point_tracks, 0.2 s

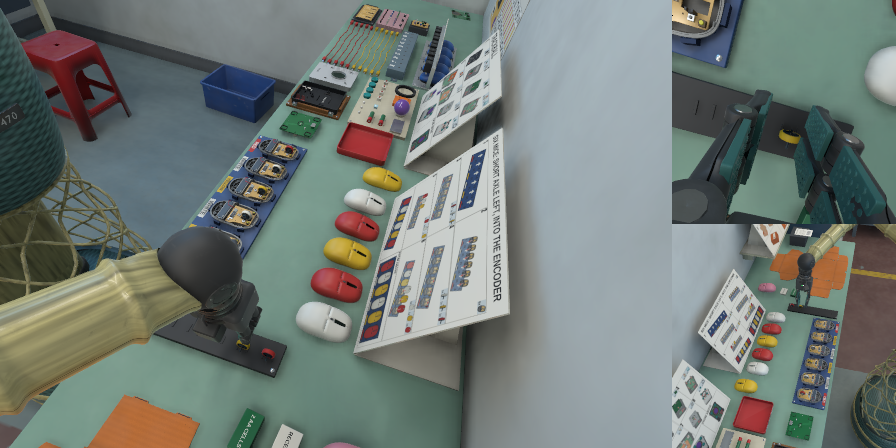R -160 159 580, -7 49 87, 95 29 -9, 32. Camera 632, 13 -65 -75
0: (220.8, 298.6, 0.476)
1: (221.1, 316.4, 0.583)
2: (250.9, 326.5, 0.578)

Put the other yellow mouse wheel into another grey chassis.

0: (220.2, 321.2, 0.467)
1: (220.7, 335.1, 0.573)
2: (251.0, 345.5, 0.569)
